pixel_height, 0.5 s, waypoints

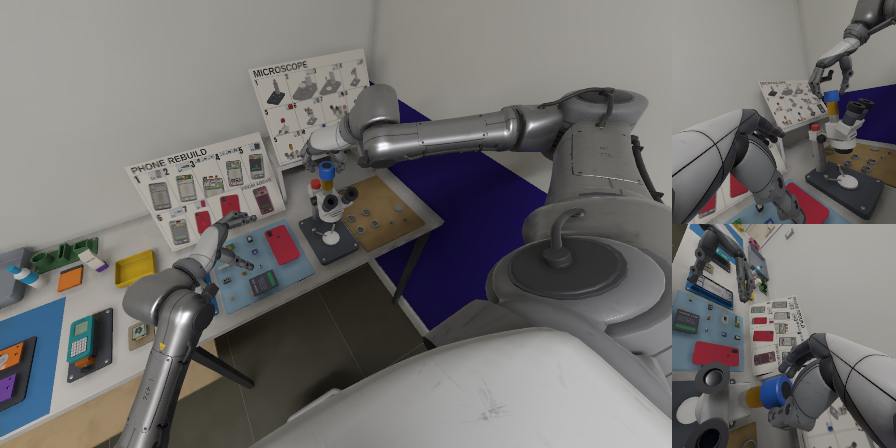R -28 422 546, 1 94 35, -98 -6 19, 54, tips 13 16 134, 25 85 135, 7 86 135, -11 44 70. L -216 518 372, 48 73 48, 9 50 -86, 104, tips 9 10 133, 25 -112 135, 7 -113 135, -11 -113 131. Base. Head -29 50. Camera 741, 0 77 64, 100 0 0

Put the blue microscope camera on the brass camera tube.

R320156369500500500516t499493500i500508500m500508500r500500501 L249241223500500500500 B500500500 E501500
